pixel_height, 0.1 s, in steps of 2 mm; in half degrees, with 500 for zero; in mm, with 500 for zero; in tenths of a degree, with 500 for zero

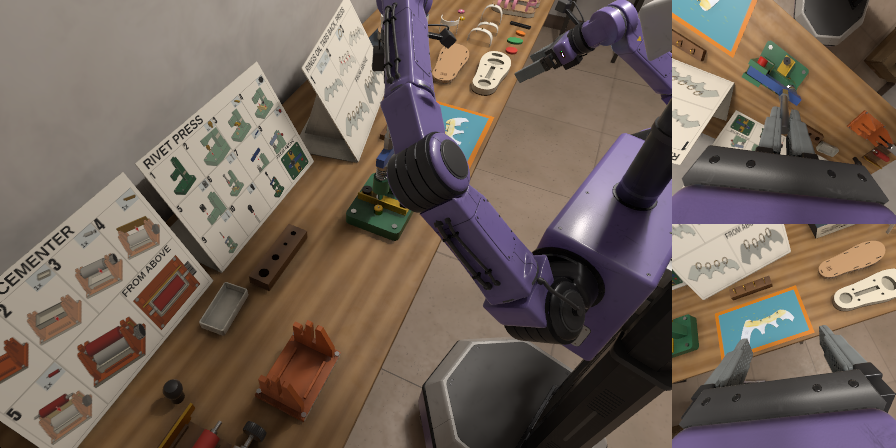R 492 653 1105, -54 74 39, 59 0 81, 94. L 115 563 814, 0 100 0, -6 0 -100, 13. Base. Camera 1649, 0 75 66, 100 0 0

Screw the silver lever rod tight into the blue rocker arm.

R529066498 L392102544501534500493 B500500500
